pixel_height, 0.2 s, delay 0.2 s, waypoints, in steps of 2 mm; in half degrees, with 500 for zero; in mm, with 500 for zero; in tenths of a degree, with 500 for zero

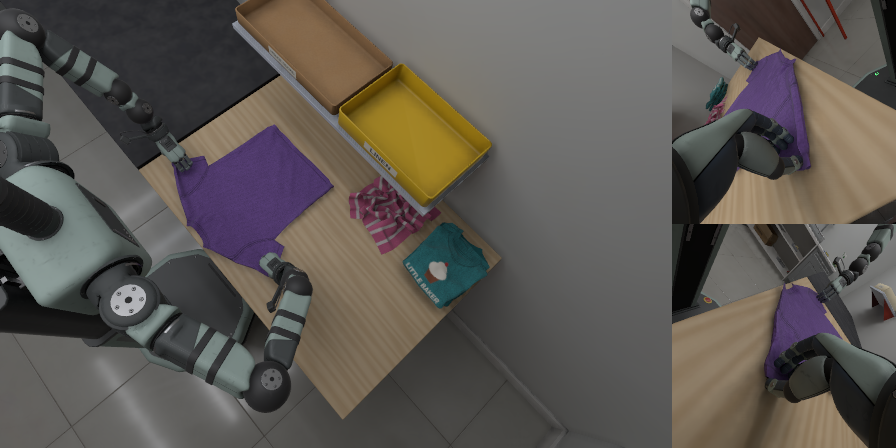R -129 1130 235, -3 100 2, -69 -3 72, 18, tips 13 24 104, 18 54 105, 3 55 105, -10 55 102. L -439 1129 574, 2 100 -2, -73 3 69, 19, tips 12 -23 104, 18 -54 105, 4 -54 105, -10 -55 102. Base. Camera 1963, 5 95 32, 100 -6 0

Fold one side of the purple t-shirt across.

R270269424500499500502t500499500i500502500m500502501r500501500 L177162424501499499504t500503500i500499500m500499500r500498500 B500500500
